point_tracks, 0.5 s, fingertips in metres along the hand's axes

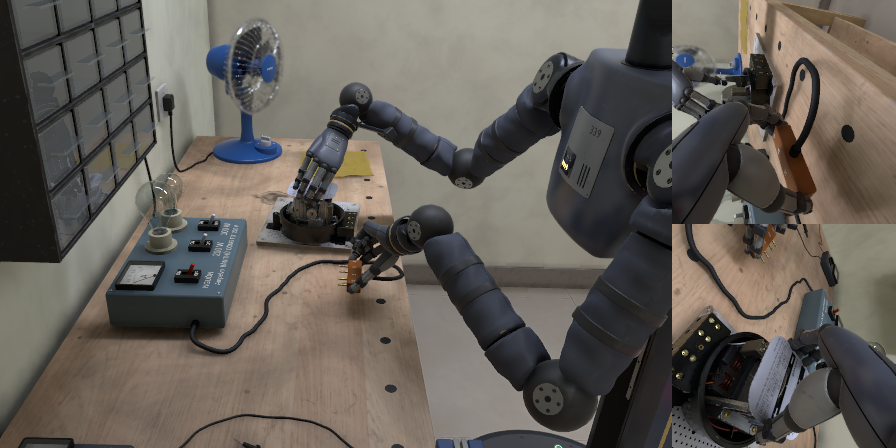R -45 -70 1327, -45 76 47, -15 45 -88, 84, tips 13 -7 124, 22 92 125, 5 94 126, -12 95 121, -28 91 108. L 38 92 1138, -68 64 37, -7 44 -89, 82, tips 15 1 125, 24 -95 125, 7 -95 125, -10 -43 56, -22 -42 51. Camera 646, 3 -89 -45
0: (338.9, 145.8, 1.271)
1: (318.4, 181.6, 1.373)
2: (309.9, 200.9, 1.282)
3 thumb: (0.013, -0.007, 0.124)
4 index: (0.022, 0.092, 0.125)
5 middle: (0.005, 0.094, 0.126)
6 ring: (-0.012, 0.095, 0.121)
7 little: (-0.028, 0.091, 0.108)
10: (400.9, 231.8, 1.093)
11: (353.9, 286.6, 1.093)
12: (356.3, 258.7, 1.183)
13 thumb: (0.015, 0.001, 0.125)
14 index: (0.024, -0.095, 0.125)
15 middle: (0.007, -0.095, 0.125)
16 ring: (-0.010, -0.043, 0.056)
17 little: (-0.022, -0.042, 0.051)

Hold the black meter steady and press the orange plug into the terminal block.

0: (338.4, 146.7, 1.269)
1: (318.0, 184.1, 1.365)
2: (309.5, 200.1, 1.286)
3 thumb: (0.021, 0.045, 0.123)
4 index: (0.020, 0.071, 0.126)
5 middle: (0.004, 0.079, 0.124)
6 ring: (-0.012, 0.088, 0.122)
7 little: (-0.028, 0.091, 0.109)
10: (413.1, 209.1, 1.199)
11: (368.7, 255.4, 1.212)
12: (373.4, 235.4, 1.289)
13 thumb: (0.018, -0.047, 0.119)
14 index: (0.022, -0.067, 0.125)
15 middle: (0.006, -0.070, 0.122)
